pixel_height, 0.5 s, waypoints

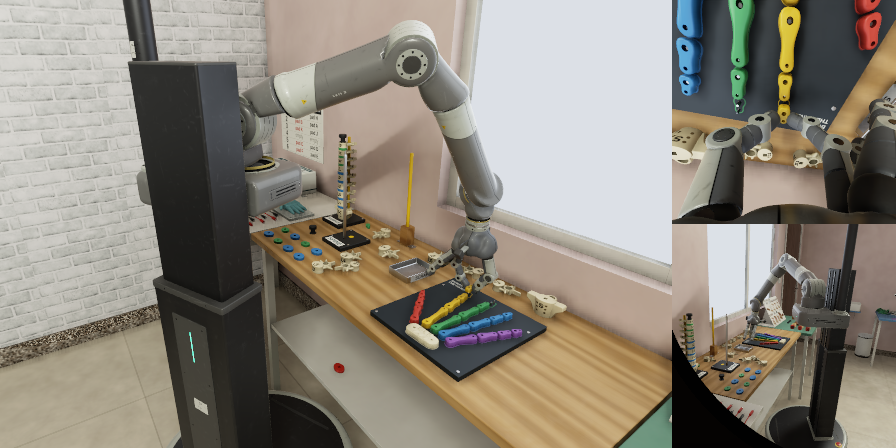R 375 591 1043, 6 99 9, -71 -3 71, 8, tips 0 -17 176, 30 114 166, 0 14 178, -30 112 167. Base. Camera 644, 0 37 93, 100 0 0

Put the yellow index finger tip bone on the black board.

R470285044500500500492t500503499i500500500m500494498r500506495 B500500500
